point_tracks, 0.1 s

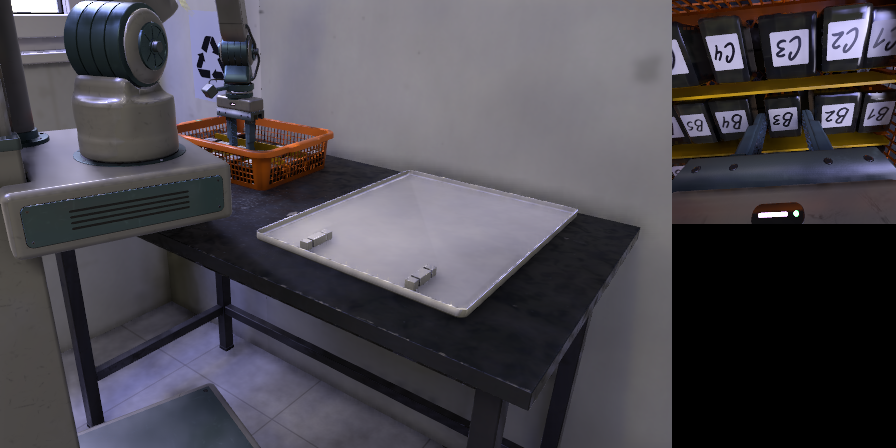R -229 -188 1312, -2 92 39, -82 -24 51, 44. Base. Camera 379, 3 -92 -38
0: (238.6, 95.9, 1.266)
1: (250.7, 148.1, 1.296)
2: (231.2, 143.7, 1.329)
base: (0.000, 0.000, 0.000)

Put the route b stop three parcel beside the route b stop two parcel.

0: (238.7, 75.3, 1.246)
1: (253.0, 129.0, 1.273)
2: (229.6, 124.4, 1.312)
